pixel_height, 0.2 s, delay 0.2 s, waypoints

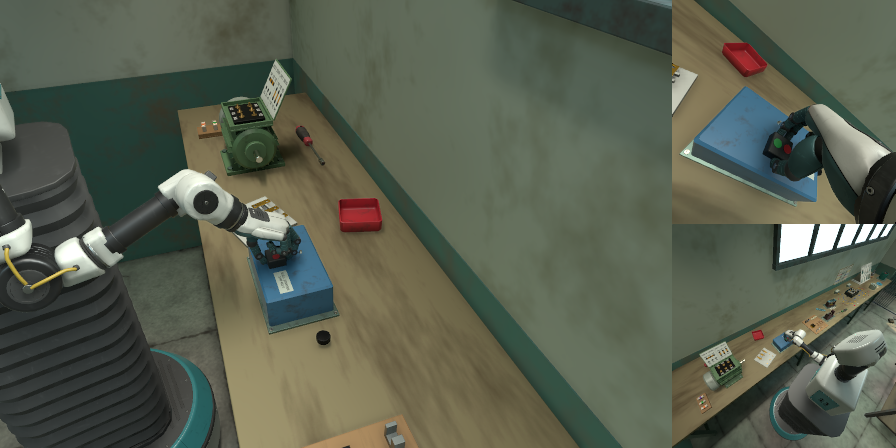R -134 650 758, 10 99 3, 94 -10 32, 35, tips 15 20 124, 24 70 126, 7 70 126, -10 40 66, -21 39 59. Base. Camera 747, -1 60 80, 100 1 0

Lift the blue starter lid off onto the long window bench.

R275254097500500500483t504537487i498483495m499484493r500500497l501500497 B500500500
